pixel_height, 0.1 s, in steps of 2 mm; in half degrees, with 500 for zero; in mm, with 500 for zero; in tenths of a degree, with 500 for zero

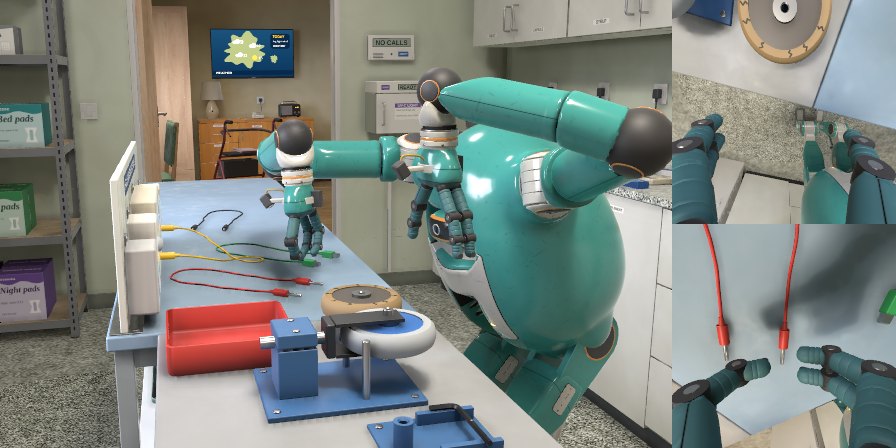R -63 346 1348, 8 100 -4, 34 1 94, 25, tips 0 -22 129, 12 20 131, -12 20 130. L 160 256 1118, 0 100 0, -42 0 91, 126, tips 0 75 145, 12 -74 147, -12 -74 147. Base. Camera 1260, 0 20 98, 100 1 0

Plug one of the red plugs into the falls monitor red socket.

R301267447500500500504t500498500i500502500m500502500 L436238502 B500500500
